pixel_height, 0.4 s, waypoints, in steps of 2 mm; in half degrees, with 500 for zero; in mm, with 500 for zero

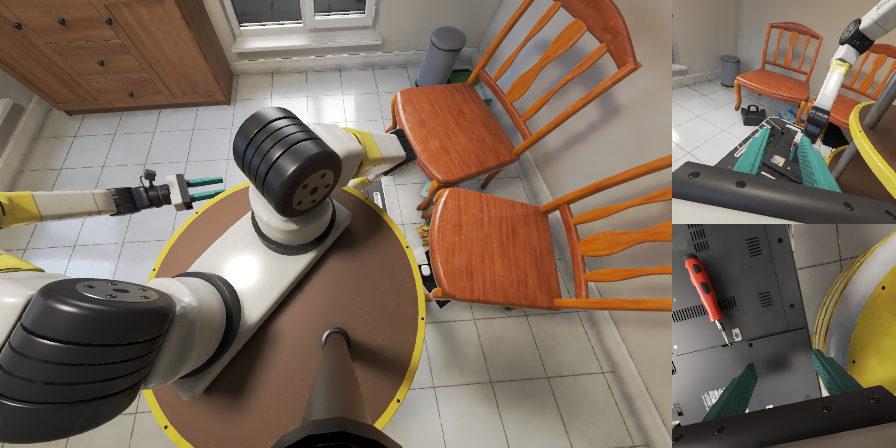R -36 1068 413, 0 100 0, 11 0 -99, 76. L -393 669 397, 85 34 40, 43 0 -90, 40. Camera 1375, 0 93 36, 100 0 0

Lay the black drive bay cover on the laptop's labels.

R328222158500500500490 L220185353
